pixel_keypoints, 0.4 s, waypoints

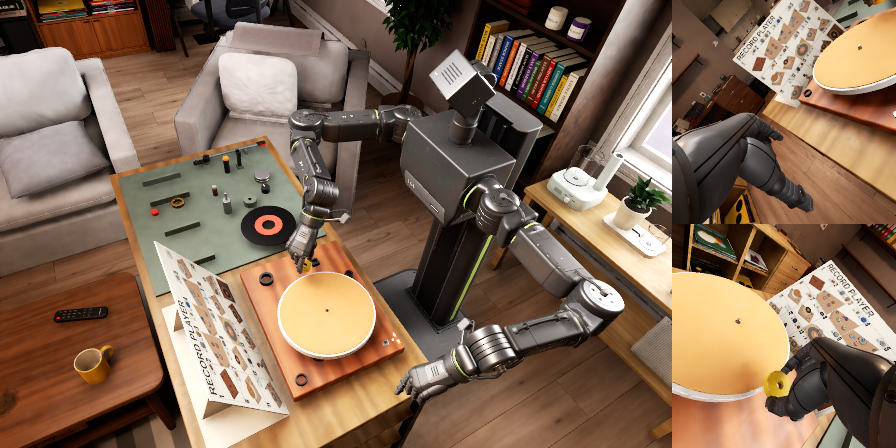R -82 107 1164, -6 68 73, -47 63 -62, 20, tips 13 17 104, 12 61 105, 5 38 52, -9 35 47, -18 35 43. L 171 343 918, -6 69 72, 99 -6 14, 54, tips 13 6 104, 13 -83 106, 5 -37 63, -8 -34 56, -18 -33 50. Base. Camera 1067, 6 -69 -73

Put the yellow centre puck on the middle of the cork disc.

R490560437490599438486611444t501512498i501488498m500500500r500500500l500500500 L593704500596741500566747501t500500500i500499500m500500500r499500500l500500500 B500500500
